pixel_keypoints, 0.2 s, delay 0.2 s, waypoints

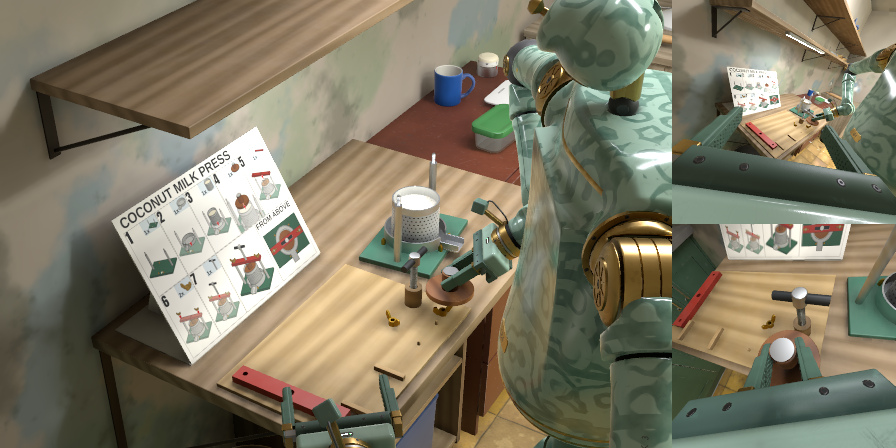R 212 101 1825, -75 51 42, 11 -53 84, 31. L 0 210 1212, -11 -48 87, 99 -12 6, 110. Base. Camera 1175, -2 -84 -54

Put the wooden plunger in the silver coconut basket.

R664514515612563524615546518 L511847500 B500500500
